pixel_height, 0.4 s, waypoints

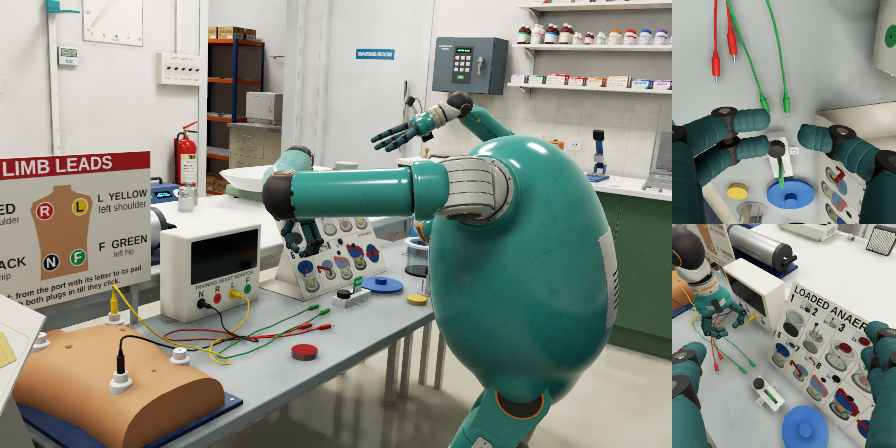R 137 140 1671, -85 50 -14, -16 0 99, 126, tips 0 -75 146, 12 74 147, -12 74 147. L -62 402 1464, 7 99 7, -67 -1 74, 19, tips 0 19 129, 12 -18 131, -12 -18 130. Base. Camera 558, 1 21 98, 100 -6 0

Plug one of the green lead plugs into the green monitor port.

R383144418500499501500 L311282076503488481501t500500500i500499501m500500500 B500500500
